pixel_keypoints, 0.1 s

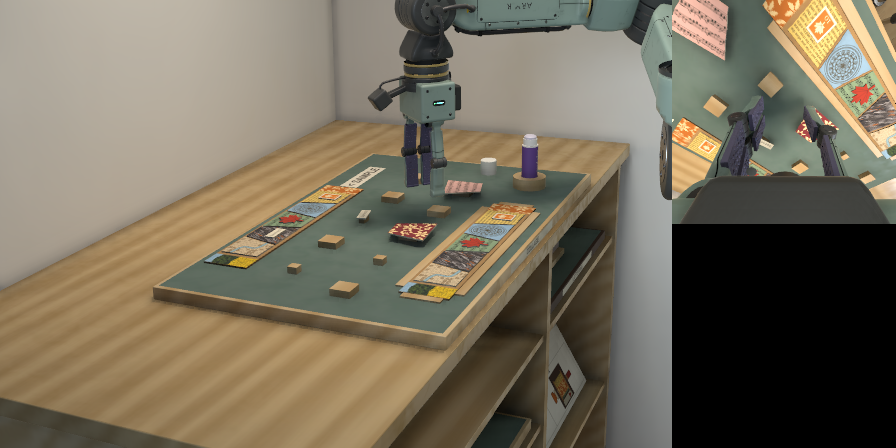R 134 -65 1532, 4 95 32, 32 29 -90, 51. Camera 527, -4 -94 -33

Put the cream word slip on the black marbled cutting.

R574309501570420502581440500
